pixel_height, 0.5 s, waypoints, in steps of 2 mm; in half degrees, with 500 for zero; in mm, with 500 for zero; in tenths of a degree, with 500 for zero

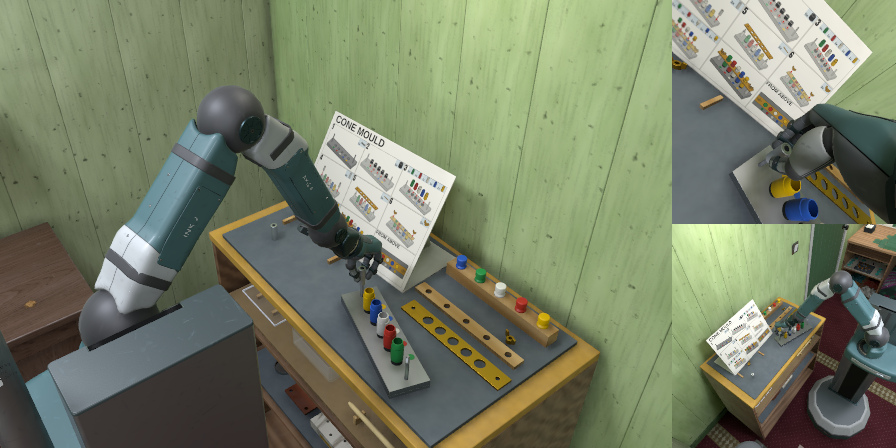R 44 959 1085, -3 100 6, 76 -2 65, 8, tips 15 33 124, 24 57 126, 6 56 125. Base. Camera 1918, -1 60 80, 100 1 0

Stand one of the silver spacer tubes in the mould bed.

R361286461500500500492t501513496i498492497m500495498 B500500500
